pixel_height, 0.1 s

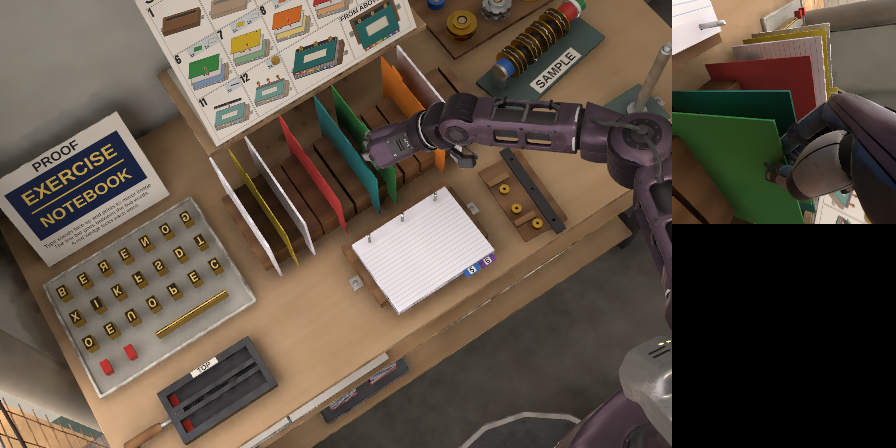R -41 1264 654, -33 79 52, -84 0 -54, 0, tips 13 34 103, 20 42 105, 5 42 105, -8 34 52, -18 33 47. Base. Camera 1413, -8 92 38, 100 9 0

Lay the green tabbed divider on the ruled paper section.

R377147151500500500500t506533478i494482490m498484490r500500499l501500499 B500500500
